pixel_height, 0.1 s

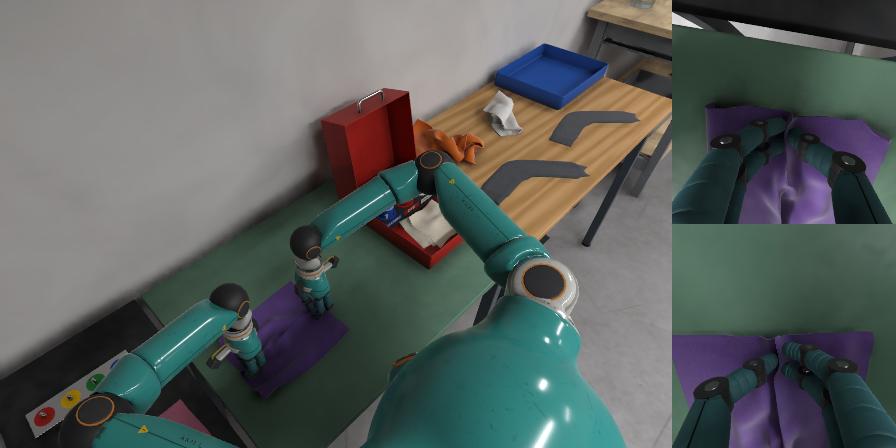R -73 931 644, 1 100 -2, 75 -2 -67, 3, tips 0 -15 145, 12 6 147, -12 4 147. L -211 930 498, 1 100 -1, -75 1 66, 0, tips 0 12 147, 12 -6 148, -12 -5 148. Base. Camera 948, -2 70 71, 100 2 0

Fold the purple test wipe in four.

R314310012500500499498t500516494i500488495m500487494 L249367012499500499499t500492497i500505498m500506497
